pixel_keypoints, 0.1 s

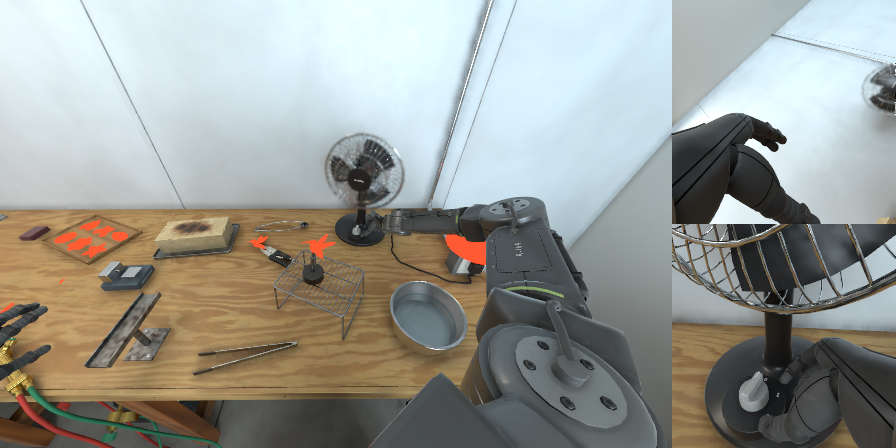R 108 24 846, -59 51 62, 28 -59 76, 24, tips 13 13 104, 13 65 105, 5 36 62, -8 34 55, -18 33 50. L -483 175 362, 13 -33 94, -32 88 35, 78, tips 13 6 104, 20 -85 105, 5 -84 106, -8 -34 55, -18 -33 50. Base. Head -36 38. Camera 1373, 0 -79 -61

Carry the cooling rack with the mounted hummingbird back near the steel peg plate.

R560481482535511489536503479t500499500i500500500m500500500l500500500 L100784500207689498198628502t500499500r500500501l500500500 B500500500
